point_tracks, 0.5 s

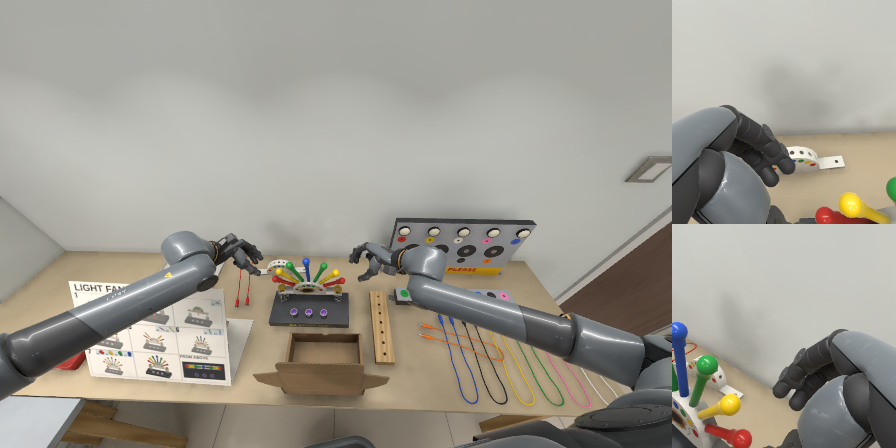R 67 132 671, -52 64 57, -27 -76 59, 43, tips 17 16 124, 26 76 125, 6 76 125, -13 40 67. L -240 123 676, 52 65 56, 27 50 -82, 43, tips 17 -16 124, 26 -76 125, 6 -76 125, -13 -40 67. Base. Camera 776, 0 -74 -67
0: (383.0, 243.7, 0.602)
1: (360.9, 276.6, 0.652)
2: (353.9, 258.1, 0.690)
3: (0.017, 0.016, 0.124)
4: (0.026, 0.076, 0.125)
5: (0.006, 0.076, 0.125)
6: (-0.013, 0.040, 0.067)
10: (224.0, 239.6, 0.609)
11: (255.3, 270.7, 0.650)
12: (255.7, 257.2, 0.702)
13: (0.017, -0.016, 0.124)
14: (0.026, -0.076, 0.125)
15: (0.006, -0.076, 0.125)
16: (-0.013, -0.040, 0.067)
base: (0.000, 0.000, 0.000)

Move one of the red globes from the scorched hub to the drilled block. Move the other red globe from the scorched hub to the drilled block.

0: (381.2, 245.9, 0.610)
1: (359.2, 278.2, 0.659)
2: (352.3, 259.9, 0.696)
3: (0.017, 0.017, 0.124)
10: (226.3, 243.7, 0.618)
11: (257.6, 273.8, 0.659)
12: (257.8, 260.2, 0.711)
13: (0.017, -0.017, 0.124)
15: (0.006, -0.077, 0.125)
